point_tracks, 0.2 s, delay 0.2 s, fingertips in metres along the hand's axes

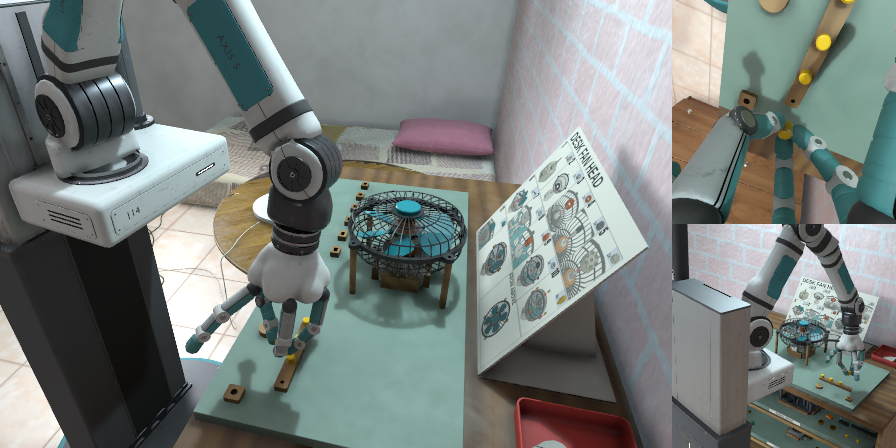R -77 160 639, -17 90 40, 68 40 -62, 9, tips 0 -11 146, 112 -36 129, 7 12 148, -8 10 147, -110 -36 130. Base. Camera 567, 0 -85 -52
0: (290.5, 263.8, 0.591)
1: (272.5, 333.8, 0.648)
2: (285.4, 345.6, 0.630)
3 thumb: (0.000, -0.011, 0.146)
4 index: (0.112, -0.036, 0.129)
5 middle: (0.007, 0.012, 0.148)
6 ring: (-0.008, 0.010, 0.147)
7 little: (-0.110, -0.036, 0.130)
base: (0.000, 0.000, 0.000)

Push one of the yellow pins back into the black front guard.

0: (289.2, 292.3, 0.601)
1: (273.0, 360.7, 0.655)
2: (281.0, 369.4, 0.642)
3 thumb: (0.000, -0.002, 0.141)
4 index: (0.111, -0.036, 0.129)
5 middle: (0.002, 0.002, 0.142)
6 ring: (-0.003, 0.005, 0.143)
7 little: (-0.112, -0.036, 0.129)
